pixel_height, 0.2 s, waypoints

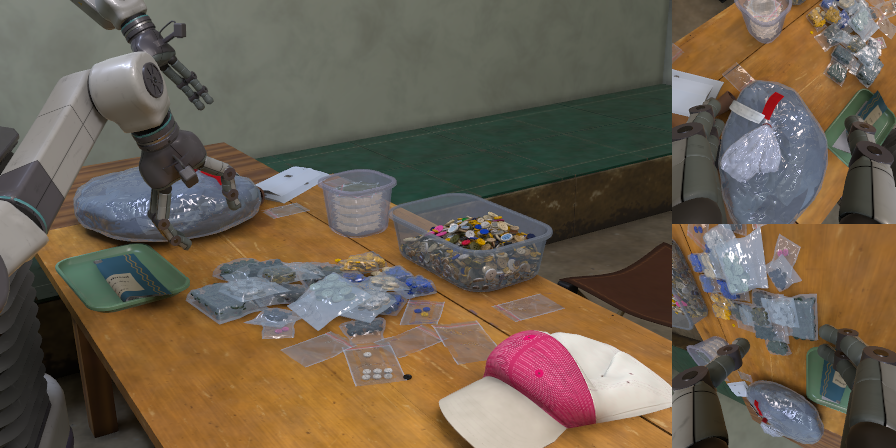R -205 426 1202, 29 90 32, -80 41 -43, 74, tips 0 -46 146, 12 44 147, -12 45 147. L -298 351 1633, 48 84 -26, -32 -10 -94, 126, tips 0 76 145, 12 -74 147, -12 -74 147. Camera 590, -1 34 94, 100 4 0

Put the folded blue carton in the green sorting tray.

done
